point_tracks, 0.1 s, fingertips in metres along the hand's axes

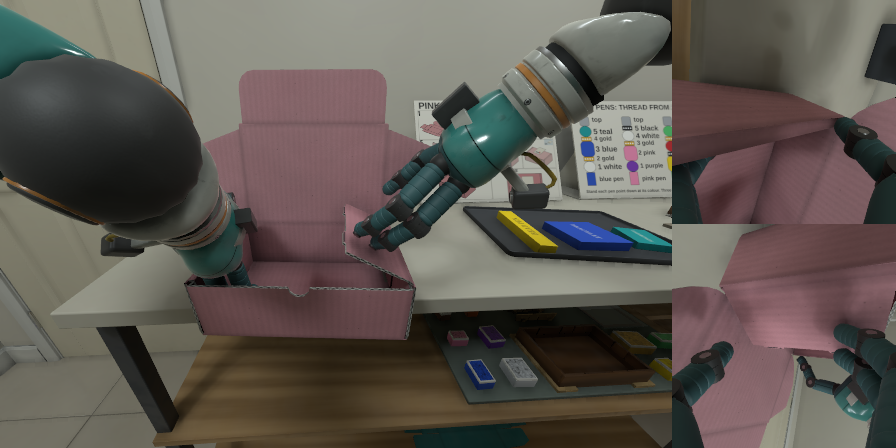R 57 -20 284, -58 46 67, -36 59 -72, 84, tips 0 -52 145, 12 48 146, -12 50 147. L -134 43 332, -12 34 93, -22 -93 31, 85, tips 0 52 146, 12 -50 147, -12 -50 147. Base. Head 0 25. Camera 1052, 0 -91 -42
0: (484.3, 134.8, 0.204)
1: (391.4, 185.2, 0.322)
2: (372.7, 233.4, 0.247)
3 thumb: (0.000, -0.052, 0.145)
4 index: (0.012, 0.048, 0.146)
5 middle: (-0.012, 0.050, 0.147)
10: (205.9, 225.3, 0.221)
11: (235.4, 219.0, 0.349)
12: (242.3, 291.9, 0.316)
13 thumb: (0.000, 0.052, 0.146)
14 index: (0.012, -0.050, 0.147)
15 middle: (-0.012, -0.050, 0.147)
base: (0.000, 0.000, 0.000)
head: (-0.001, 0.435)

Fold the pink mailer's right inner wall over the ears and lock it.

0: (447.6, 137.8, 0.209)
1: (377.1, 192.1, 0.330)
2: (355.8, 243.2, 0.255)
4 index: (0.012, 0.052, 0.146)
5 middle: (-0.012, 0.051, 0.147)
10: (206.5, 235.0, 0.223)
11: (235.7, 221.2, 0.353)
12: (244.2, 304.7, 0.316)
14 index: (0.012, -0.081, 0.140)
